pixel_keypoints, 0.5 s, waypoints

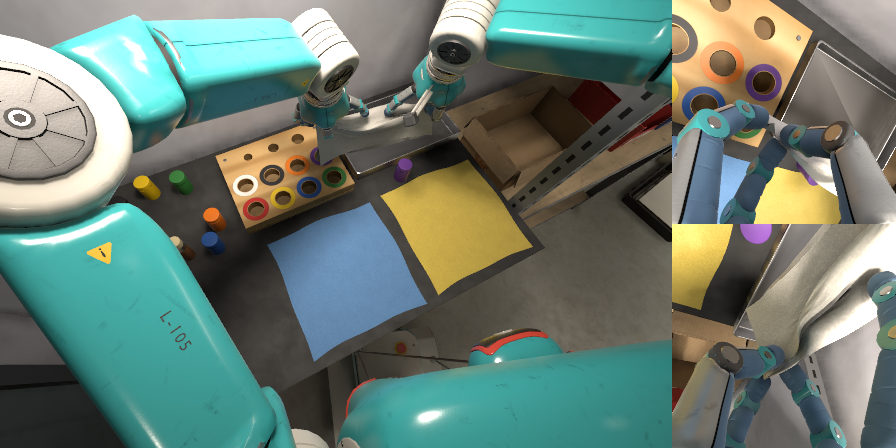R 174 -229 599, 7 6 100, -18 -98 7, 0, tips 0 -9 121, 75 0 122, 0 5 120, -23 0 123. L -22 -192 579, -2 2 100, -18 -98 1, 0, tips 0 6 120, 23 0 124, 0 -7 119, -76 0 122. Base. Camera 642, 4 -40 -91

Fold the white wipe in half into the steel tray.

R613240568596287556594277552t500507496i500500500m500492494r500500500 L508280551500305537503325542t500492496i500500500m500511493r500500500 B500500500
